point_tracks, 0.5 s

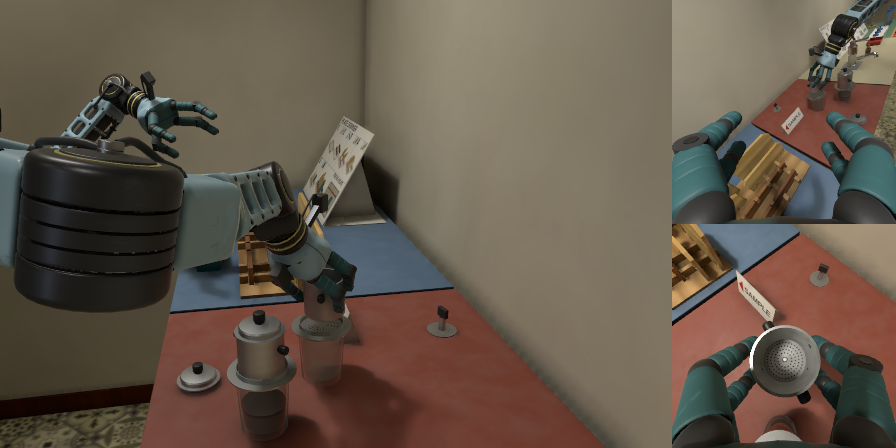R -20 98 797, 32 60 73, 85 16 -50, 48, tips 18 -32 131, 19 33 131, -19 34 131, -19 -32 131. L -287 -180 1062, 80 45 -40, -60 53 -60, 88, tips 19 52 131, 19 -52 131, -19 -52 131, -19 52 131. Base. Camera 498, 0 -95 -32
0: (291.3, 242.9, 0.709)
1: (303.1, 283.9, 0.814)
2: (341.4, 294.0, 0.779)
3: (0.018, -0.032, 0.131)
4: (0.019, 0.033, 0.131)
5: (-0.019, 0.034, 0.131)
6: (-0.019, -0.032, 0.131)
10: (151.1, 110.6, 1.109)
11: (169.9, 144.8, 1.029)
12: (211.0, 121.4, 1.094)
13: (0.019, 0.052, 0.131)
14: (0.019, -0.052, 0.131)
15: (-0.019, -0.052, 0.131)
16: (-0.019, 0.052, 0.131)
base: (0.000, 0.000, 0.000)

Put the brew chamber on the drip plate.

0: (288.3, 250.8, 0.717)
1: (303.8, 291.1, 0.819)
2: (333.8, 299.0, 0.792)
3: (0.018, -0.023, 0.129)
4: (0.019, 0.020, 0.129)
5: (-0.019, 0.021, 0.129)
6: (-0.019, -0.019, 0.128)
10: (151.1, 110.6, 1.109)
11: (169.7, 144.8, 1.029)
12: (211.0, 121.3, 1.093)
13: (0.019, 0.053, 0.131)
